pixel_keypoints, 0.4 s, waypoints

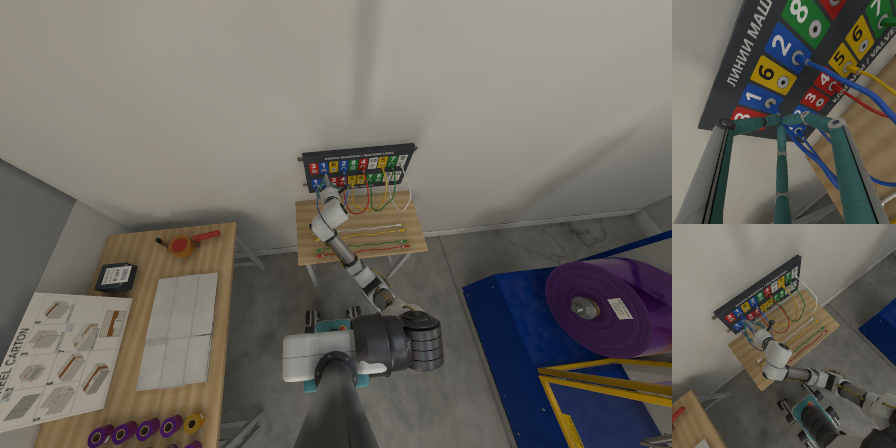R -49 -195 1053, -16 -55 82, 9 82 57, 5, tips 0 -13 200, 7 -1 196, -7 0 196. Base. Camera 1137, 0 -45 -89

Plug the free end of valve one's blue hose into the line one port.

R492451502488428498489440506t500504499i482494492m519494492 B500500500
